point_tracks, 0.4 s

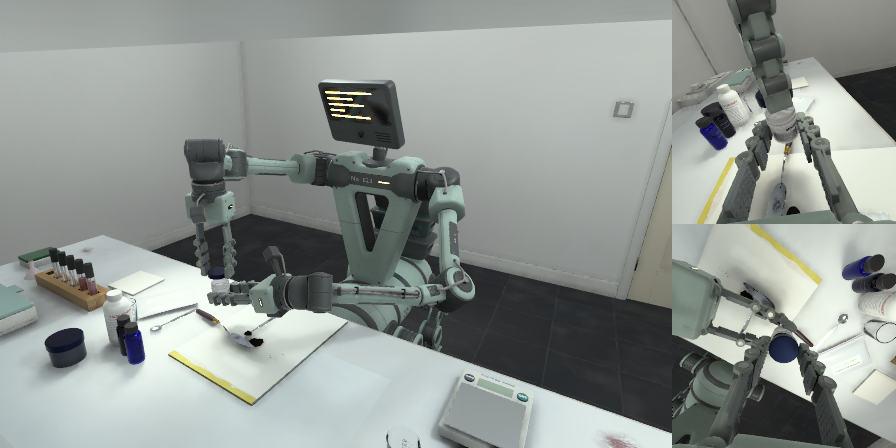R -251 91 842, -1 94 34, -98 -8 19, 41. L -243 149 861, -87 9 48, 44 -29 85, 34. Camera 519, 1 -94 -34
0: (210.5, 212.1, 0.802)
1: (229.4, 267.5, 0.837)
2: (202.8, 264.7, 0.848)
10: (266.2, 291.9, 0.802)
11: (230.9, 286.8, 0.884)
12: (213.6, 297.7, 0.837)

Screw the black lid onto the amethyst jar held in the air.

0: (210.7, 218.1, 0.806)
1: (226.7, 272.6, 0.842)
2: (205.7, 270.4, 0.851)
10: (266.2, 291.8, 0.802)
11: (229.0, 287.9, 0.878)
12: (215.8, 296.3, 0.843)
